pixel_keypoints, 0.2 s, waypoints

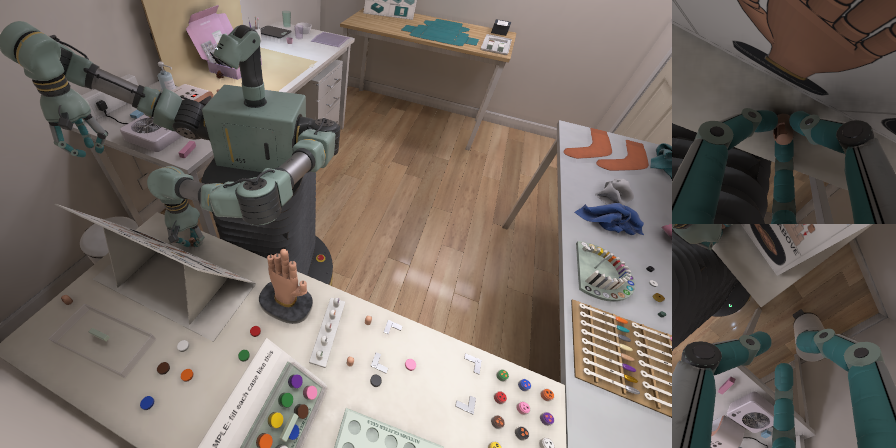R -627 -194 845, -5 67 74, -100 -4 -3, 27, tips 0 -22 147, 19 10 146, -19 11 146. L -451 53 1041, -5 68 73, -82 39 -42, 14, tips 0 15 147, 13 -7 147, -13 -8 146. Base. Camera 844, 6 -68 -73

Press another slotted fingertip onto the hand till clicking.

R228318500265385500243384500t500500500i500500500m500500500 L345483499353525501359521496t500493496i491506495m509505495 B500500500
